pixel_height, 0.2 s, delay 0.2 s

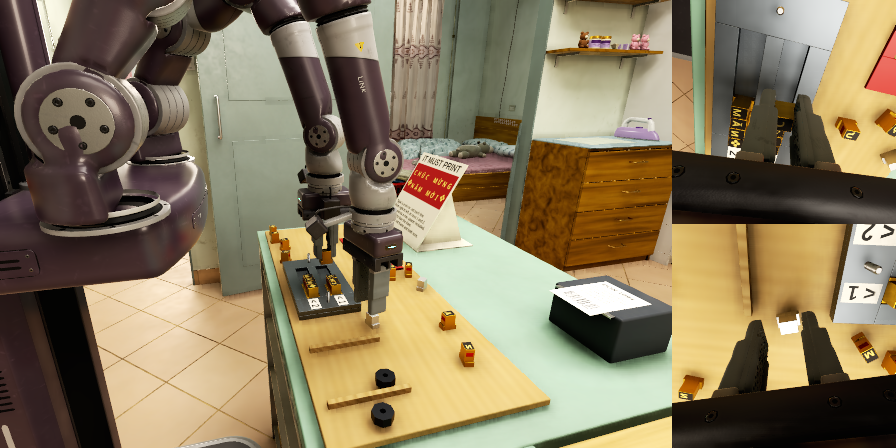R 53 311 537, 0 100 0, -47 0 88, 32. L -22 292 694, -1 100 1, 95 1 31, 17. Base. Camera 375, 0 32 95, 100 0 0

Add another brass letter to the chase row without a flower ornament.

R369298064500500500500 L327264059499505499483 B500500500
